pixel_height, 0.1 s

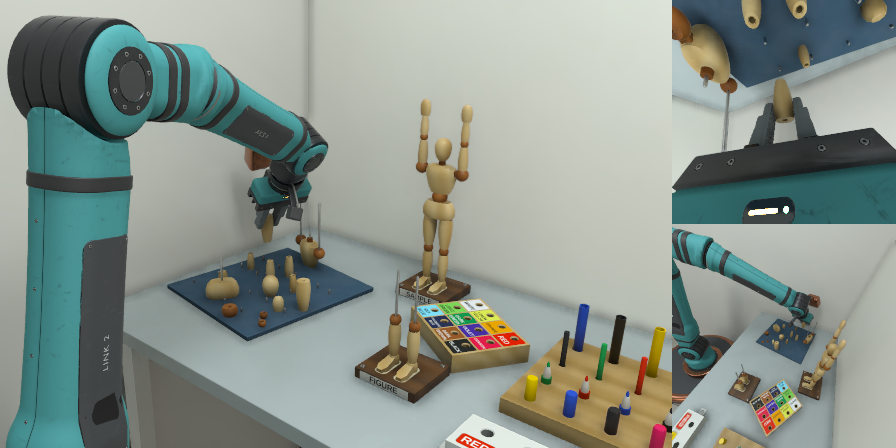R -133 471 1297, -32 82 48, -83 1 -56, 25. Camera 577, 1 34 94, 100 -2 0

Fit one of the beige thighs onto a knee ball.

R278212137500499500475
